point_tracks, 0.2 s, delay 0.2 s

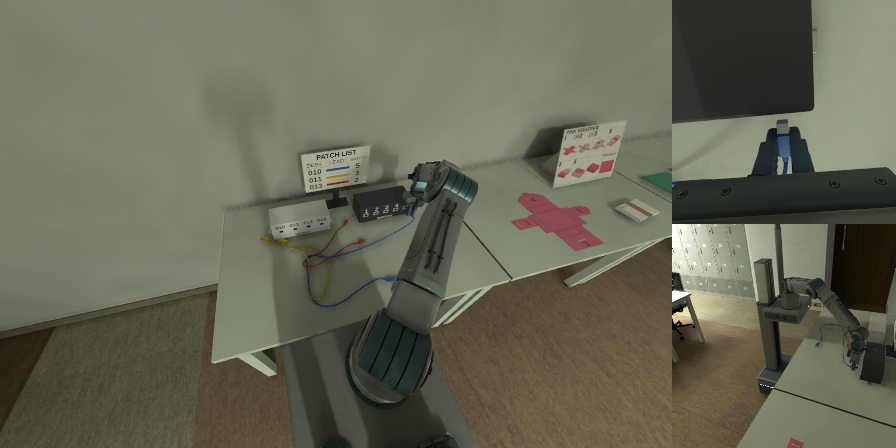R 346 -53 1045, 0 66 75, 97 -18 16, 12. Base. Camera 813, 0 -65 -76
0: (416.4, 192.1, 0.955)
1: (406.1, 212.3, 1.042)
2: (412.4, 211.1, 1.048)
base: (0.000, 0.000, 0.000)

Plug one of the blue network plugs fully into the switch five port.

0: (414.1, 192.1, 0.968)
1: (405.1, 212.0, 1.055)
2: (409.0, 211.3, 1.059)
